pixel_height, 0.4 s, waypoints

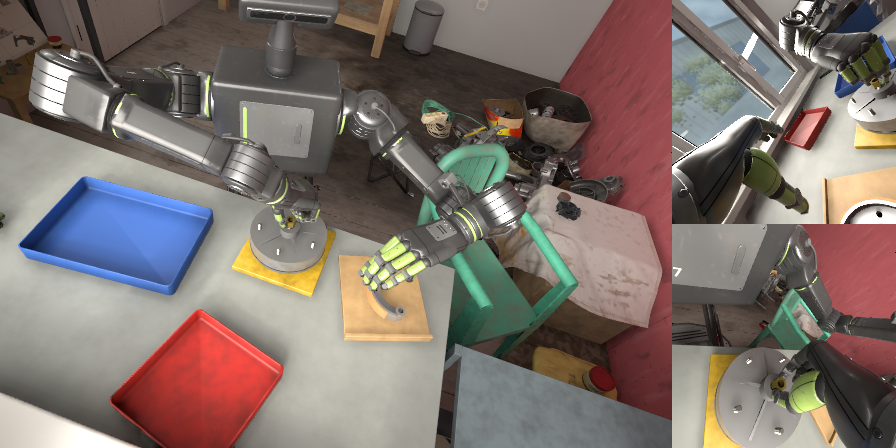R 10 617 523, 1 100 0, 80 -1 60, 7, tips 15 30 125, 15 62 126, 7 43 74, -10 40 66, -22 40 59. L 188 561 372, -37 88 -30, 83 46 32, 96, tips 15 12 123, 21 -106 124, 4 -106 125, -13 -107 122, -28 -104 102. Base. Camera 733, 13 76 64, 99 -16 0

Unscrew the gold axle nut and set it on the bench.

R290218116500428500493t501515495i503484494m500500497r500500497l501500498 L389274172 B500500500
